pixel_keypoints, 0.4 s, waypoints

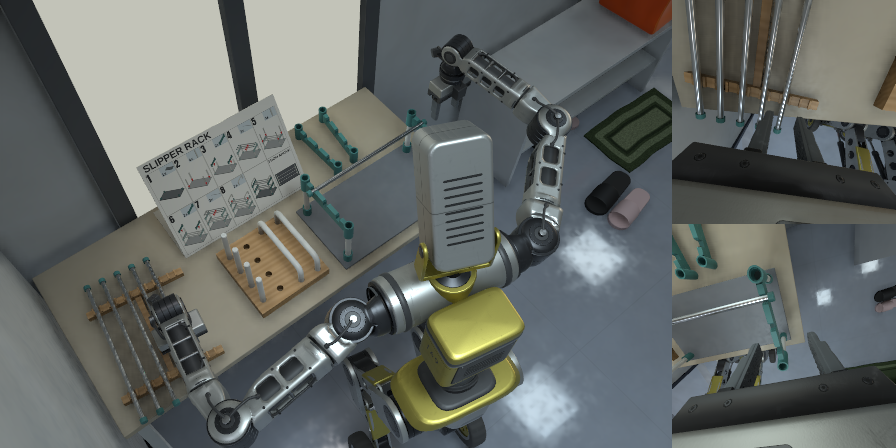R 296 -313 1741, 0 53 85, 79 -52 32, 64. L -353 295 1533, 0 53 85, 86 -43 27, 30. Base. Camera 1573, 0 -53 -85

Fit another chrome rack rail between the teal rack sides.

R614279500 L328608576348631571330645571 B500500500
